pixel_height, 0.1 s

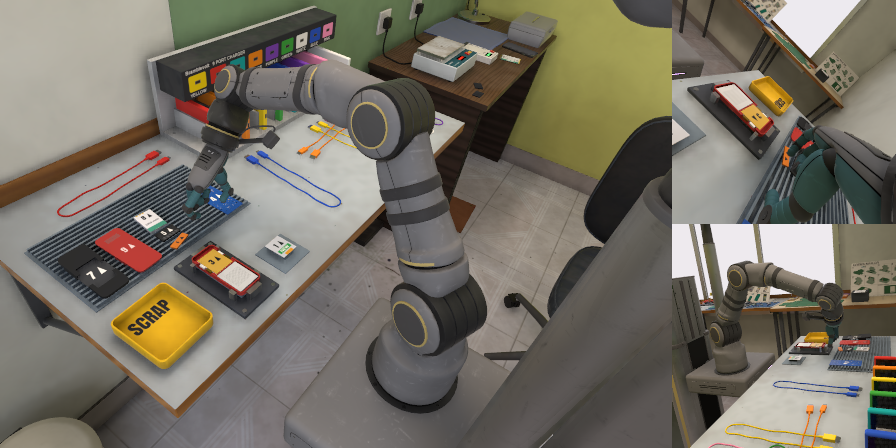R -165 536 597, 5 100 -3, -56 0 -83, 32, tips 13 9 91, 13 70 91, 6 37 62. Base. Camera 586, 7 67 74, 99 -11 0

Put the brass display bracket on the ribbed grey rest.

R214235049499500498499t500500500i500500500m500500500 B500500500
